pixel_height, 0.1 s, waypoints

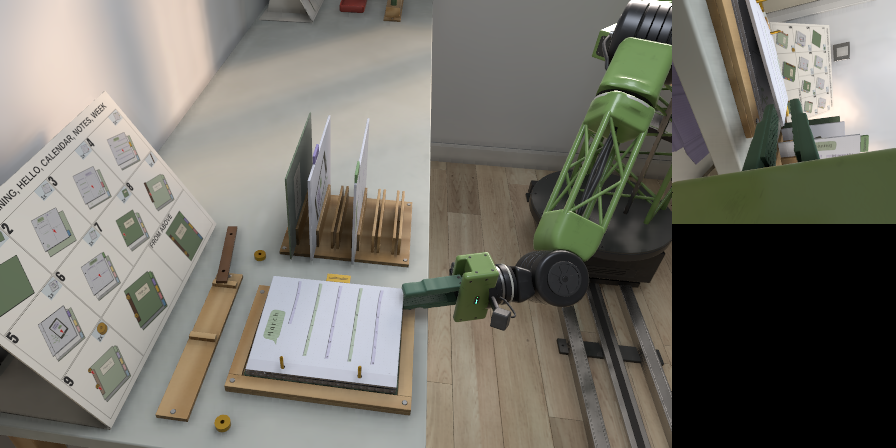R 102 614 560, -99 2 -15, -1 -100 -8, 18. Base. Camera 659, 0 64 77, 100 -1 0

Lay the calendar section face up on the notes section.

R409260092519475511504 B500500500
